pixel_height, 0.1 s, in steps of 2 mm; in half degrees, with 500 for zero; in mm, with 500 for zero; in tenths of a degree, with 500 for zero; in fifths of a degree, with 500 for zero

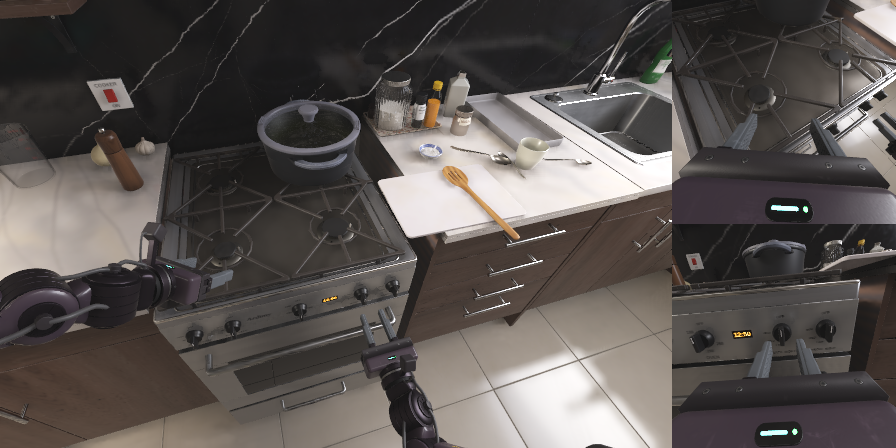R 87 691 363, -28 0 96, 96 0 28, 34. L -254 519 377, 26 66 70, 94 0 -35, 76. Base. Head 0 46. Camera 1487, 0 72 70, 100 0 0

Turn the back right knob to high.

R371316398 L207268484500500500500 B500500500
